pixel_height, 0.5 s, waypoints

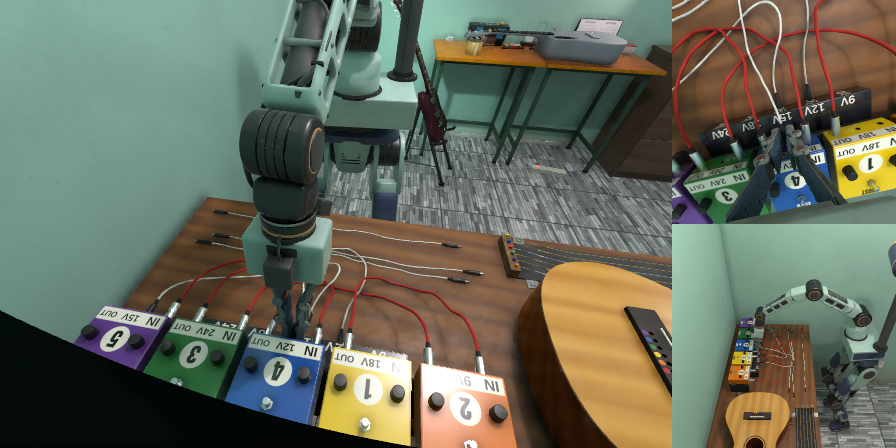R -57 435 240, -3 99 -14, 98 0 -18, 9. Base. Camera 545, 1 69 73, 100 -1 0

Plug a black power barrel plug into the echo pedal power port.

R289337110499500500491 B500500500
